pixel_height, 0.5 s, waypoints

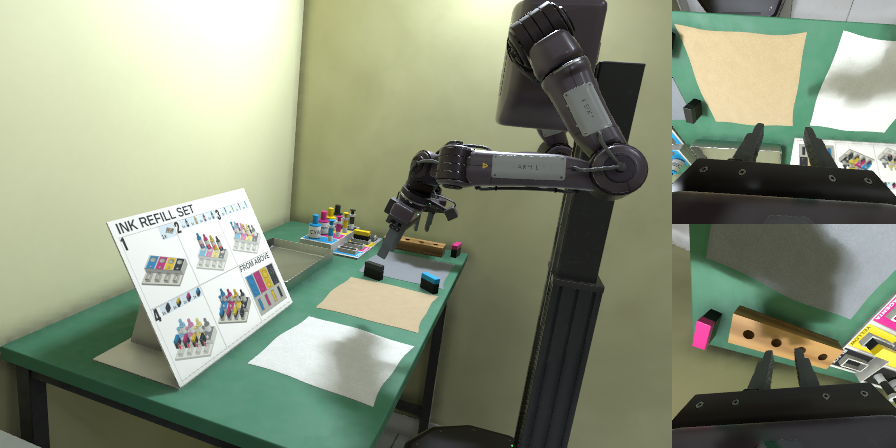R 327 407 1660, -4 95 31, -99 -1 -11, 28. L 147 328 1103, -31 94 14, -40 0 -92, 55. Base. Camera 499, 2 25 97, 100 -9 0

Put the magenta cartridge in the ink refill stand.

R451232083500561500500 L387248171 B500500500
